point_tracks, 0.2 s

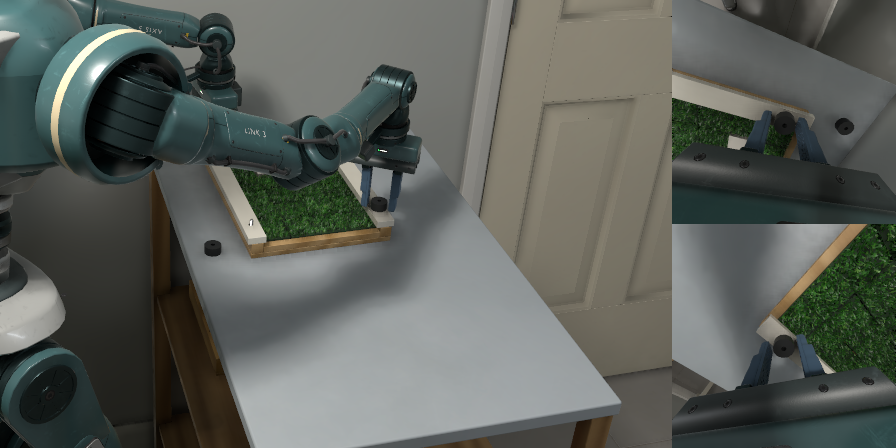R 72 -39 1864, -8 85 53, -97 -20 17, 35. L -218 -141 1991, -7 85 52, -41 -51 76, 35. Base. Camera 1001, 7 -85 -53
0: (385.7, 135.7, 1.801)
1: (394.4, 202.6, 1.860)
2: (362.1, 196.2, 1.869)
10: (214.0, 82.1, 1.928)
11: (207.8, 136.8, 2.012)
12: (217.9, 150.7, 1.971)
base: (0.000, 0.000, 0.000)

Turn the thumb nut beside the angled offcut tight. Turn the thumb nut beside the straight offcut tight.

0: (385.8, 135.6, 1.801)
1: (394.6, 199.4, 1.869)
2: (362.0, 199.4, 1.860)
10: (213.5, 81.9, 1.929)
11: (202.4, 137.8, 2.007)
12: (222.7, 149.2, 1.977)
